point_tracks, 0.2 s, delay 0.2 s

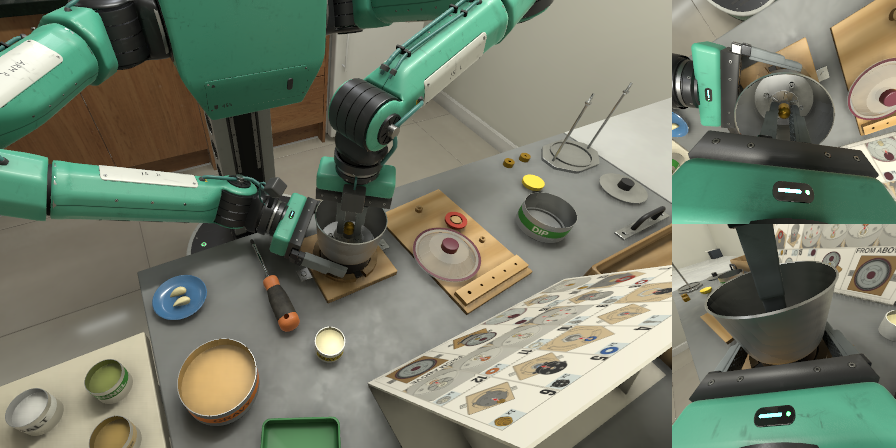R 17 37 657, 93 36 8, -22 71 -67, 102. L 22 3 619, -7 67 74, 99 14 -4, 17. Base. Camera 550, 6 -67 -74
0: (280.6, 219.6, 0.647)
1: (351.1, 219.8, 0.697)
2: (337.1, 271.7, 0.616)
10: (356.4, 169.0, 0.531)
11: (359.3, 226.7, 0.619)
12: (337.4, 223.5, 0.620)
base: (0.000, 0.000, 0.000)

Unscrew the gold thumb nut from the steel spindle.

0: (280.7, 220.6, 0.649)
1: (350.6, 223.2, 0.696)
2: (336.9, 271.4, 0.621)
10: (356.0, 169.7, 0.531)
11: (352.7, 222.8, 0.625)
12: (344.5, 228.8, 0.614)
